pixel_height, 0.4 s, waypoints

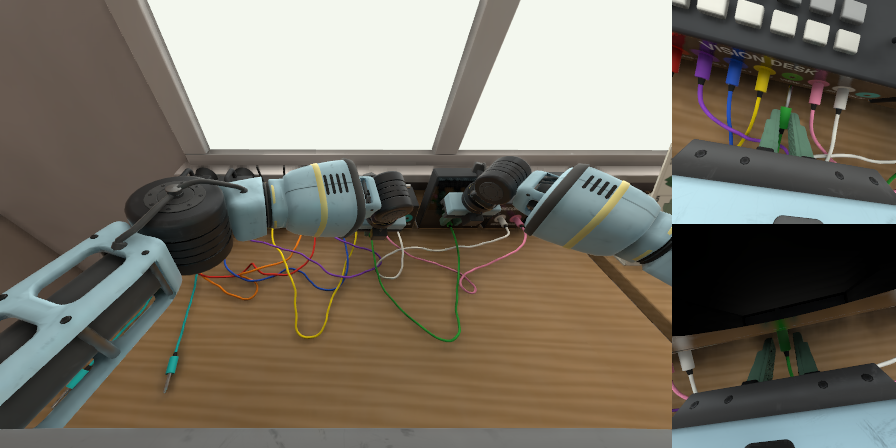R 316 442 444, 0 92 40, 100 0 0, 26. L 94 444 405, 0 90 43, 100 0 0, 13. Base. Head 0 46. Camera 503, 0 72 70, 100 0 0

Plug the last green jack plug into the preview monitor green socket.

R450219067499500500500 L370230059500500500487 B500500500
